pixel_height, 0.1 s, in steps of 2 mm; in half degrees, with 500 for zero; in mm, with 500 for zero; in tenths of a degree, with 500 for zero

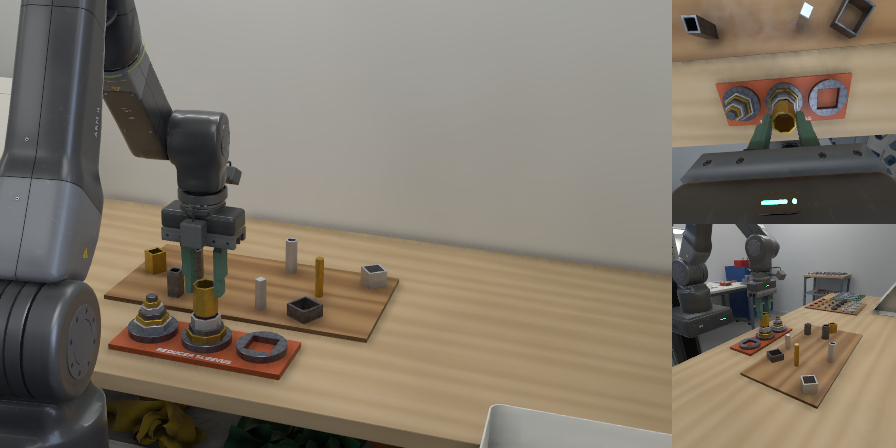R -175 573 1184, 0 100 0, 96 0 -27, 34. Base. Camera 1476, 1 37 93, 100 -3 0

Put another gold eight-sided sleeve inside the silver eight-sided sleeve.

R204286450500500500490 B500500500
